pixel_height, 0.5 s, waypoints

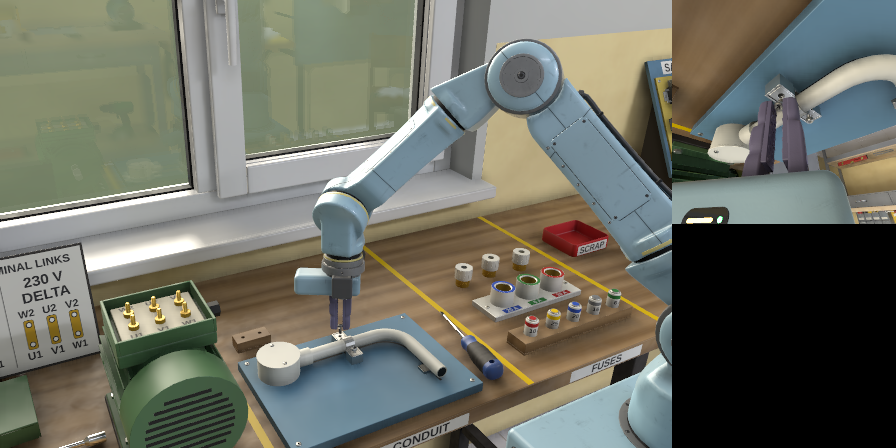R 17 592 890, 0 99 -13, 100 -1 -6, 8. Base. Camera 651, 0 42 91, 100 -1 0

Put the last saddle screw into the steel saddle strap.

R342321062548444511498 B500500500
